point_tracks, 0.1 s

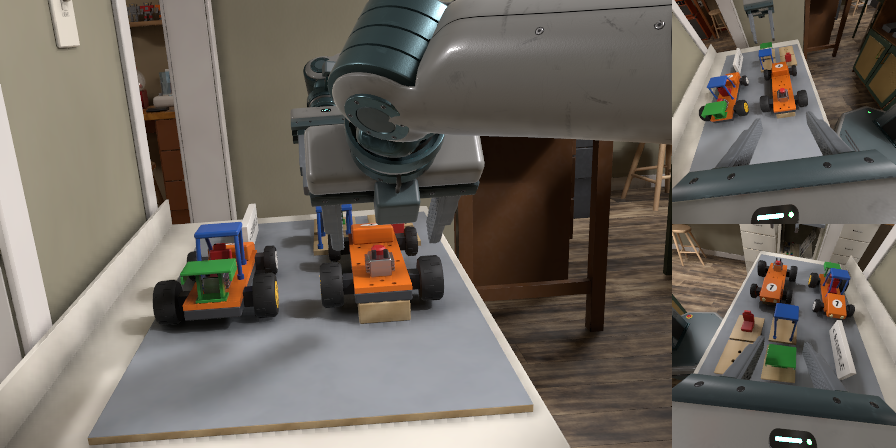R -8 -68 1110, 6 82 -58, -100 7 0, 72. L 48 7 629, 4 39 92, 100 -8 -1, 82. Camera 343, -7 -95 -29
0: (326.6, 131.4, 1.179)
1: (357.4, 181.2, 1.110)
2: (303.6, 185.2, 1.110)
10: (389.8, 173.0, 0.519)
11: (437.5, 226.1, 0.629)
12: (332.1, 234.0, 0.629)

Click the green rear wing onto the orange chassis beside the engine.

0: (328.5, 141.8, 1.186)
1: (359.2, 191.9, 1.117)
2: (305.7, 195.9, 1.117)
10: (389.9, 173.0, 0.519)
11: (437.6, 225.9, 0.629)
12: (332.2, 233.9, 0.630)
